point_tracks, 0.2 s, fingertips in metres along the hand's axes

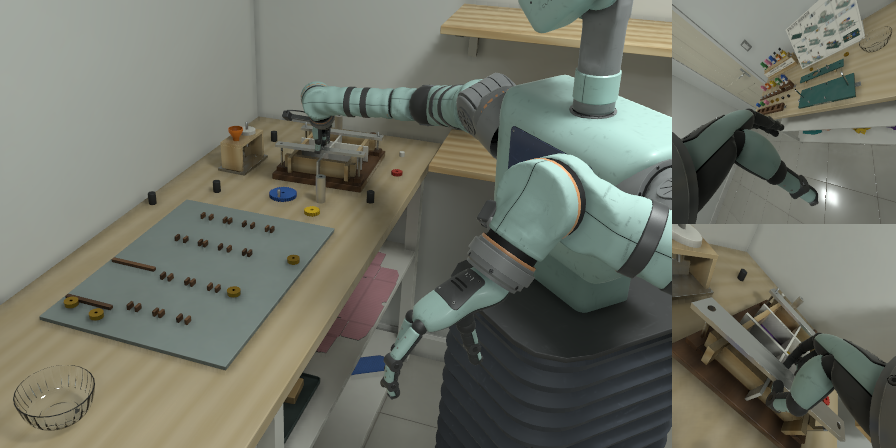R -40 -193 1905, -6 87 49, 28 -46 84, 11, tips 14 22 91, 14 54 92, 5 38 53. L 98 144 715, -2 88 48, 91 -19 37, 81, tips 13 10 103, 18 -89 104, 3 -90 105. Base. Camera 828, 2 -88 -48
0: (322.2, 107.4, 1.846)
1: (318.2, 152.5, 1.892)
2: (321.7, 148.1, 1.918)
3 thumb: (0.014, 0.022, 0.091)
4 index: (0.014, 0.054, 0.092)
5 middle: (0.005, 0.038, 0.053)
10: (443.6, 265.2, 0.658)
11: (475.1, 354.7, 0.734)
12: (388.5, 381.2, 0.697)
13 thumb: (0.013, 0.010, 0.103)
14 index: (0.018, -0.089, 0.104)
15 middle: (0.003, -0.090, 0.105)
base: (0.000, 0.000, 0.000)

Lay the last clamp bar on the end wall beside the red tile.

0: (322.3, 107.2, 1.846)
1: (318.9, 151.5, 1.896)
2: (321.1, 148.7, 1.913)
3 thumb: (0.014, 0.030, 0.087)
4 index: (0.016, 0.043, 0.086)
10: (444.0, 265.2, 0.658)
11: (475.4, 354.7, 0.734)
12: (388.7, 381.2, 0.696)
